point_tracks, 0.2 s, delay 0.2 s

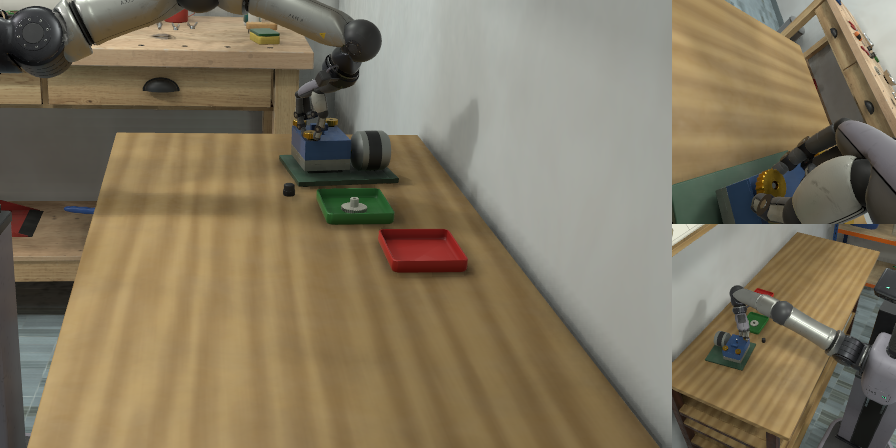R -45 -163 1793, -4 94 35, -71 -27 65, 10, tips 13 24 104, 13 55 105, 6 38 53, -9 36 47. Base. Camera 549, 4 -94 -34
0: (312.2, 63.9, 1.751)
1: (315.6, 132.9, 1.783)
2: (303.9, 129.3, 1.802)
3: (0.013, 0.024, 0.104)
4: (0.013, 0.055, 0.105)
5: (0.006, 0.038, 0.053)
6: (-0.009, 0.036, 0.047)
base: (0.000, 0.000, 0.000)

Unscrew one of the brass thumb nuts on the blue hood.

0: (312.2, 63.7, 1.752)
1: (311.9, 133.5, 1.778)
2: (307.7, 128.5, 1.808)
3: (0.013, 0.021, 0.104)
4: (0.013, 0.058, 0.105)
6: (-0.008, 0.035, 0.047)
